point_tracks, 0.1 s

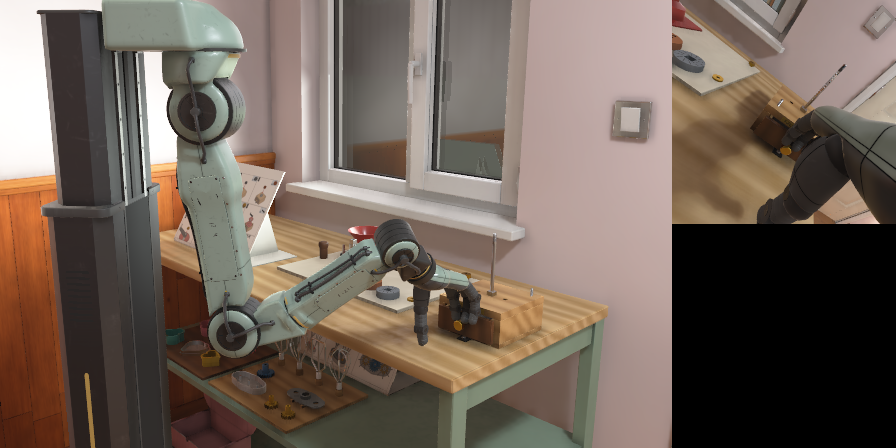R 215 206 1392, 12 93 35, 74 -32 60, 95, tips 19 -1 149, 27 112 150, 5 114 149, -16 113 146. Base. Camera 573, 0 -97 -23
0: (436.1, 270.7, 1.350)
1: (421.7, 335.8, 1.358)
2: (458.0, 312.8, 1.426)
3: (0.019, -0.001, 0.149)
4: (0.027, 0.112, 0.150)
5: (0.005, 0.114, 0.149)
6: (-0.016, 0.113, 0.146)
base: (0.000, 0.000, 0.000)

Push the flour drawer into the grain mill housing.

0: (438.6, 269.9, 1.356)
1: (424.3, 334.7, 1.363)
2: (460.4, 311.8, 1.432)
3: (0.020, -0.001, 0.149)
4: (0.027, 0.113, 0.150)
5: (0.006, 0.114, 0.150)
6: (-0.016, 0.114, 0.146)
